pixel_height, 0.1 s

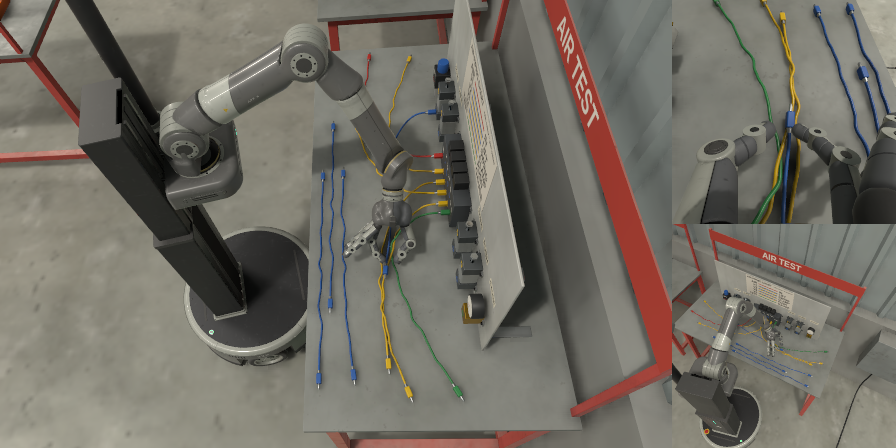R 47 1316 636, -7 75 -65, -99 0 11, 22, tips 0 -24 176, 30 125 157, 0 21 178, -30 125 157. Base. Camera 1368, -7 87 49, 100 8 0

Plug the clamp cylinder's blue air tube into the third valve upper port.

R385262036500504500499t500500500i500500500m500500500r500499500
